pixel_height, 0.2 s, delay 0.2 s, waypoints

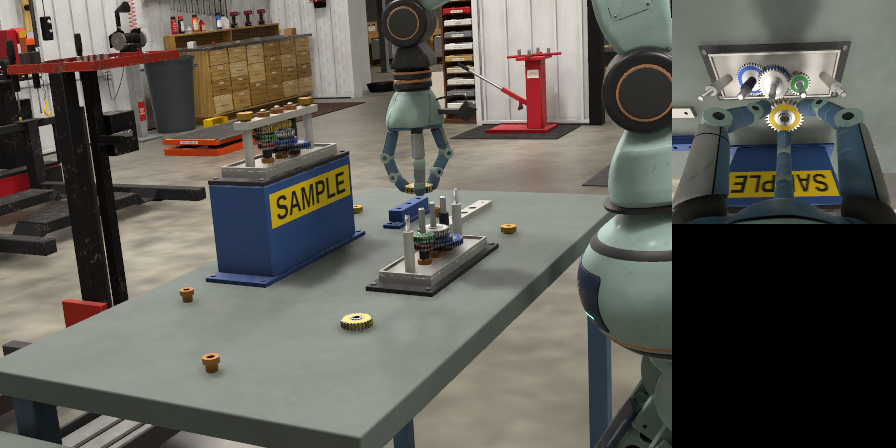R 107 296 1465, 0 100 0, -88 0 -48, 34, tips 0 -25 146, 23 13 146, -21 12 146. Base. Camera 438, -2 23 97, 100 8 0

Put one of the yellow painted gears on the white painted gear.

R429188131500500500486t500516493i482488491m519489491 B500501500
